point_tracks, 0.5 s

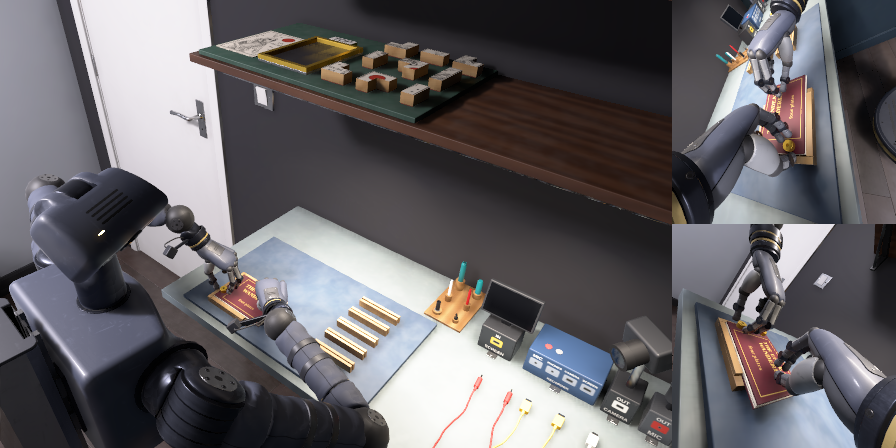R -190 203 1357, -16 38 91, -20 -92 35, 4, tips 15 37 124, 23 56 126, 6 56 125, -10 40 66, -22 39 59. L -305 170 1401, -3 82 58, -98 -14 14, 24, tips 15 -27 124, 24 -66 125, 6 -66 125, -10 -40 66, -21 -40 59. Base. Camera 1002, 3 -82 -57
0: (264.3, 288.2, 1.247)
1: (263.3, 304.7, 1.352)
2: (261.9, 295.9, 1.361)
3: (0.015, 0.037, 0.124)
4: (0.023, 0.056, 0.126)
5: (0.006, 0.056, 0.125)
6: (-0.010, 0.040, 0.066)
7: (-0.022, 0.039, 0.059)
10: (218.2, 250.9, 1.332)
11: (214.8, 284.4, 1.404)
12: (230.2, 286.9, 1.398)
13: (0.015, -0.027, 0.124)
14: (0.024, -0.066, 0.125)
15: (0.006, -0.066, 0.125)
16: (-0.010, -0.040, 0.066)
17: (-0.021, -0.040, 0.059)
base: (0.000, 0.000, 0.000)

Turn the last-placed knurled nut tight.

0: (264.6, 289.3, 1.250)
1: (263.9, 307.4, 1.353)
2: (262.0, 295.6, 1.365)
3: (0.015, 0.029, 0.126)
4: (0.024, 0.056, 0.125)
7: (-0.021, 0.038, 0.059)
10: (218.4, 251.2, 1.332)
11: (214.6, 288.5, 1.392)
12: (230.3, 283.7, 1.410)
14: (0.024, -0.066, 0.126)
15: (0.006, -0.065, 0.125)
16: (-0.010, -0.041, 0.066)
17: (-0.021, -0.039, 0.060)
